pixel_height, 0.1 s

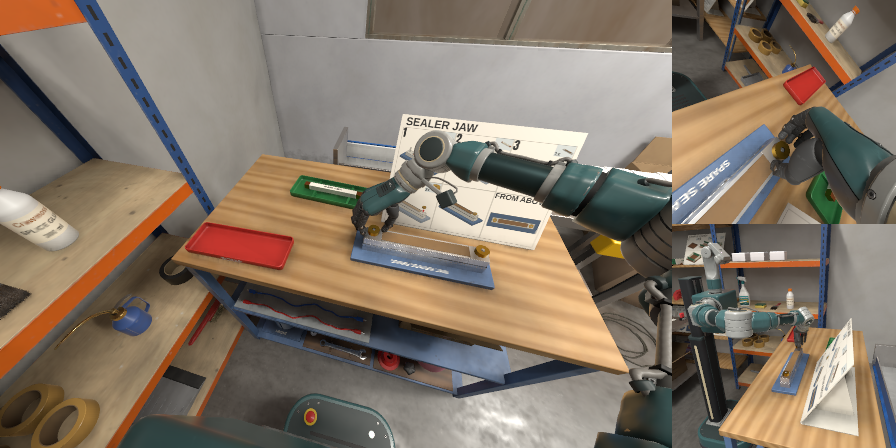R 95 430 362, 1 100 0, -99 1 -13, 36, tips 15 21 124, 21 72 125, 4 73 125, -13 71 121, -28 72 109. Base. Camera 516, 0 75 66, 100 0 0

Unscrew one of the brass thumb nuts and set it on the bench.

R373229086501551501498t501501500i500500500m500499500r500500500l500501500 B500500500
